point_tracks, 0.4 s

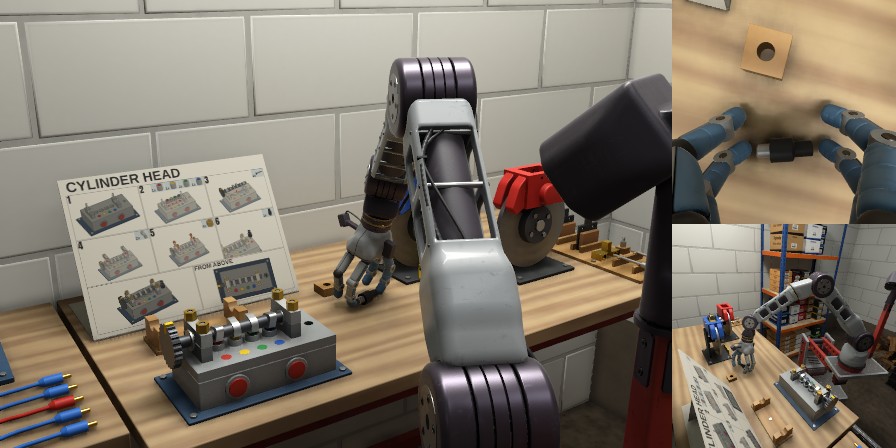R 48 132 1454, -19 86 47, 67 -23 70, 68, tips 18 -42 146, 18 42 147, -18 42 147, -18 -41 146. Base. Camera 591, -1 -95 -30
0: (371.4, 237.6, 1.398)
1: (344.2, 295.3, 1.423)
2: (372.7, 282.3, 1.485)
3: (0.018, -0.042, 0.146)
4: (0.018, 0.042, 0.147)
5: (-0.018, 0.042, 0.147)
6: (-0.018, -0.041, 0.146)
base: (0.000, 0.000, 0.000)

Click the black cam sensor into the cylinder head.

0: (367.5, 227.1, 1.396)
1: (345.6, 282.3, 1.438)
2: (375.8, 276.5, 1.467)
3: (0.018, -0.031, 0.146)
4: (0.018, 0.031, 0.147)
5: (-0.018, 0.030, 0.147)
6: (-0.018, -0.031, 0.146)
